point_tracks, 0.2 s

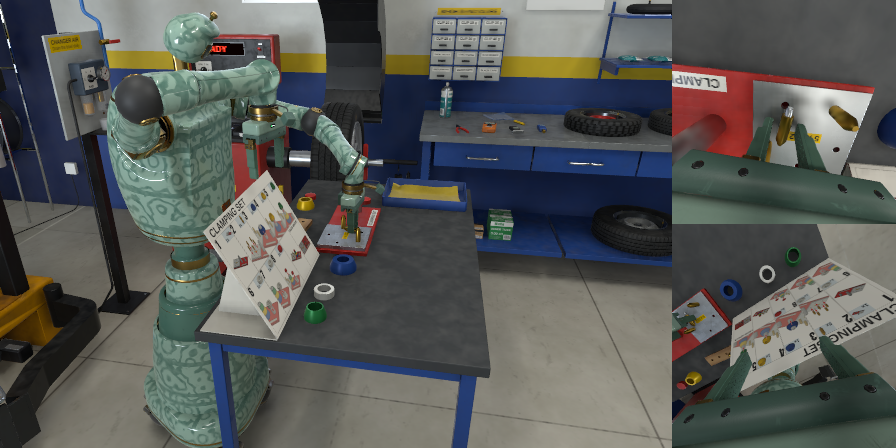R -169 -138 1230, 0 91 41, -48 36 -80, 95. L 54 9 1614, 1 91 42, -31 40 -86, 31. Base. Camera 723, -1 -91 -41
0: (263.0, 117.9, 1.180)
1: (279.3, 160.5, 1.276)
2: (251.8, 173.4, 1.184)
10: (352.0, 191.0, 1.564)
11: (349.4, 229.2, 1.592)
12: (354.0, 222.7, 1.636)
base: (0.000, 0.000, 0.000)

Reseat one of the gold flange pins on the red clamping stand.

0: (263.0, 117.9, 1.180)
1: (279.3, 160.6, 1.276)
2: (251.8, 173.4, 1.184)
10: (352.0, 192.9, 1.567)
11: (349.5, 231.1, 1.594)
12: (354.1, 224.6, 1.639)
